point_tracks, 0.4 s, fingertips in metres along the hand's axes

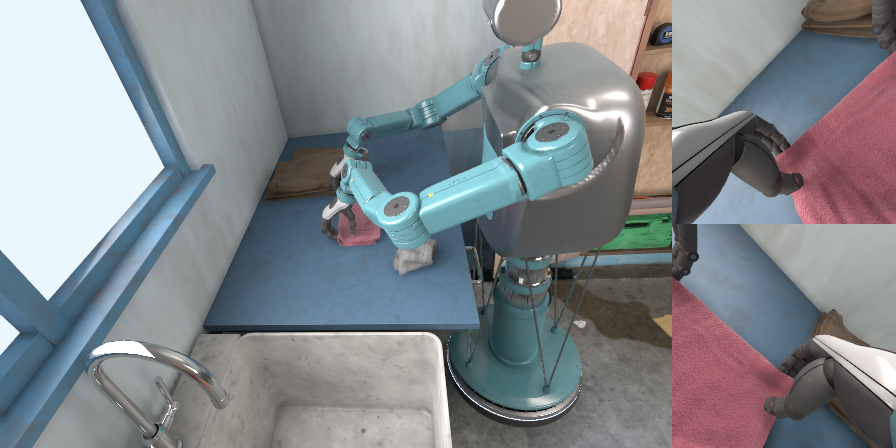R 43 -116 1370, 33 75 57, -94 21 27, 36, tips 15 21 125, 21 72 126, 4 73 125. L 24 25 1198, 34 76 56, 94 -21 -27, 36, tips 15 -21 124, 21 -72 126, 4 -73 125. Base. Camera 1634, -17 -78 -61
0: (335.9, 160.3, 1.302)
1: (355.2, 187.7, 1.363)
2: (339.9, 191.5, 1.378)
3 thumb: (0.015, 0.021, 0.125)
4 index: (0.021, 0.072, 0.126)
5 middle: (0.004, 0.073, 0.125)
10: (329.2, 199.9, 1.131)
11: (351.6, 229.2, 1.190)
12: (334.1, 233.1, 1.206)
13 thumb: (0.015, -0.021, 0.124)
14 index: (0.021, -0.072, 0.126)
15 middle: (0.004, -0.073, 0.125)
base: (0.000, 0.000, 0.000)

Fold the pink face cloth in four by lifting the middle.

0: (335.7, 155.3, 1.291)
1: (358.7, 182.5, 1.348)
2: (334.9, 188.0, 1.370)
3 thumb: (0.015, 0.006, 0.125)
4 index: (0.021, 0.087, 0.126)
5 middle: (0.004, 0.088, 0.125)
10: (329.0, 194.7, 1.119)
11: (354.6, 224.2, 1.177)
12: (329.2, 229.3, 1.198)
13 thumb: (0.015, -0.009, 0.124)
14 index: (0.021, -0.084, 0.126)
15 middle: (0.004, -0.085, 0.125)
